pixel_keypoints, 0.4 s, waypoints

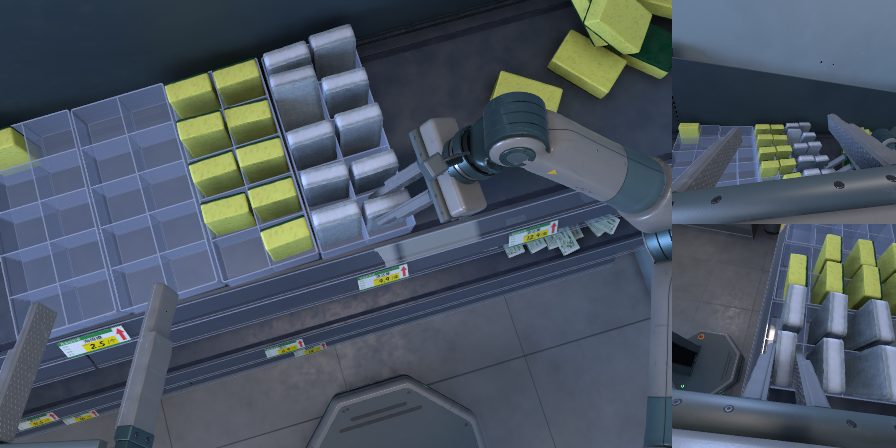R 70 -25 941, -54 33 77, -30 -93 19, 25. L -207 76 556, 8 -83 55, 91 -17 -38, 128. Camera 2171, -1 -19 -98

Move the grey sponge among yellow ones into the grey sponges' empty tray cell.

R599427501553503500539445503 L220838500332613500202642500
